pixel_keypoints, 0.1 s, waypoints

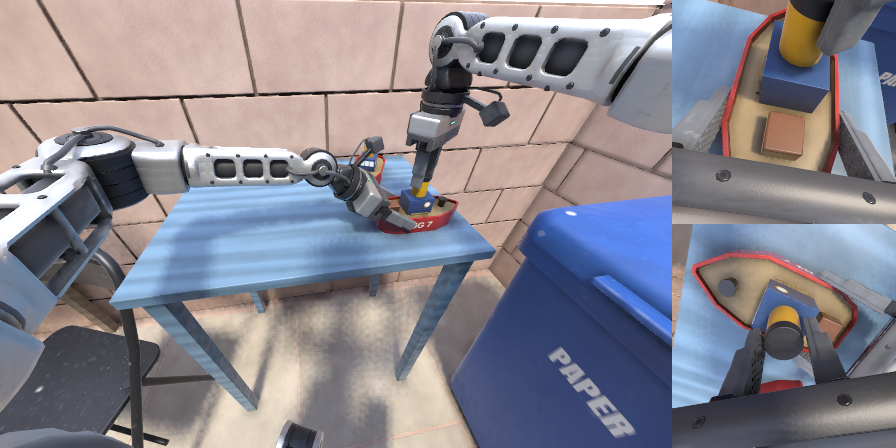R 171 -92 445, 0 77 63, -68 46 -57, 35. L 138 -30 488, 83 34 45, 16 63 -76, 88. Base. Head 15 39. Camera 315, 0 -78 -63

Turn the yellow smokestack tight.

R602330498584418517586441478 L519443500572499504555459495 B500500500 E497500
